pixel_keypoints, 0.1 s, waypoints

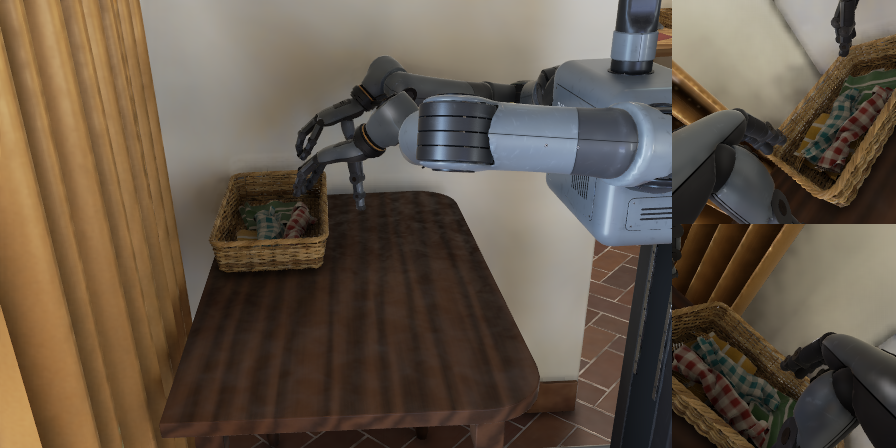R -19 -154 1529, -17 91 38, -97 -10 -20, 96, tips 17 -13 122, 29 102 125, 6 107 125, -18 107 121. L -6 -57 1316, -14 87 48, 90 31 -30, 96, tips 17 12 122, 29 -105 124, 6 -107 125, -18 -107 121. Base. Camera 648, -4 -92 -40

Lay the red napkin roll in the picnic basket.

R514320493528402494478393494t500500500i501504498m500500500r500500500 L520380461540481464484454465t500499500i500499500m500501500r500500500 B500500500
